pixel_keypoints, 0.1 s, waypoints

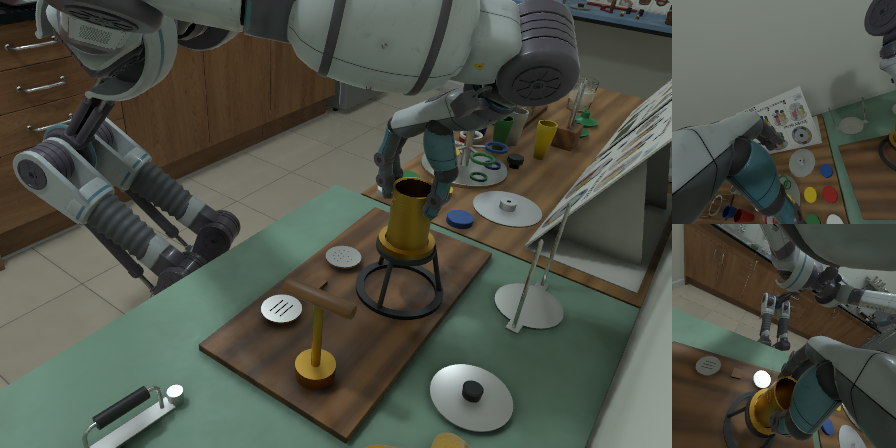R 106 -41 753, -6 83 55, -61 -47 64, 51, tips 22 23 153, 33 93 155, 9 96 154. L 167 -334 919, -6 84 55, -97 -18 17, 119, tips 22 14 152, 30 -130 154, 6 -130 154. Camera 556, 6 -84 -55

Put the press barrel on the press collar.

R587334501581472501568441502t502527494i498485497m500488496 L609112500
